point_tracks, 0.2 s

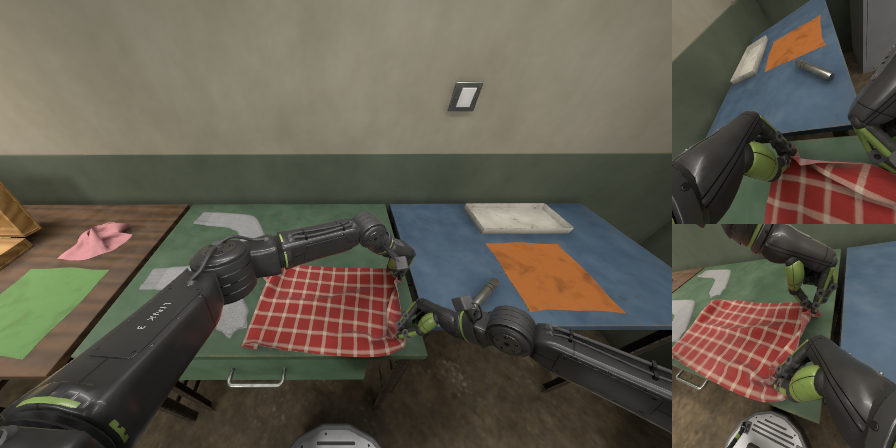R 156 258 542, -70 65 29, -6 -46 88, 0, tips 15 38 125, 23 49 125, 7 48 126, -10 43 56, -22 41 51. L 177 144 645, 3 80 60, -90 29 -33, 0, tips 13 -42 122, 25 -47 125, 6 -56 122, -10 -43 56, -22 -42 50. Base. Head 0 41. Camera 1412, 0 -75 -66
0: (441.2, 302.5, 0.507)
1: (400.8, 333.3, 0.533)
2: (398.2, 326.0, 0.551)
3: (0.015, 0.038, 0.125)
4: (0.023, 0.049, 0.125)
5: (0.007, 0.048, 0.126)
6: (-0.010, 0.043, 0.056)
7: (-0.022, 0.041, 0.051)
10: (402.8, 242.1, 0.572)
11: (393.8, 274.4, 0.642)
12: (399.4, 271.9, 0.648)
13: (0.013, -0.042, 0.122)
14: (0.025, -0.047, 0.125)
15: (0.006, -0.056, 0.122)
16: (-0.010, -0.043, 0.056)
17: (-0.022, -0.042, 0.050)
base: (0.000, 0.000, 0.000)
head: (0.000, 0.715)

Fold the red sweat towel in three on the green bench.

0: (441.2, 302.3, 0.507)
1: (400.9, 333.2, 0.533)
2: (398.3, 325.8, 0.551)
3: (0.017, 0.056, 0.119)
4: (0.021, 0.040, 0.122)
5: (0.006, 0.041, 0.122)
7: (-0.021, 0.041, 0.052)
10: (403.7, 240.0, 0.568)
11: (394.5, 272.8, 0.637)
12: (400.1, 270.3, 0.644)
13: (0.017, -0.050, 0.119)
14: (0.021, -0.039, 0.121)
15: (0.006, -0.055, 0.122)
16: (-0.011, -0.043, 0.056)
17: (-0.021, -0.042, 0.051)
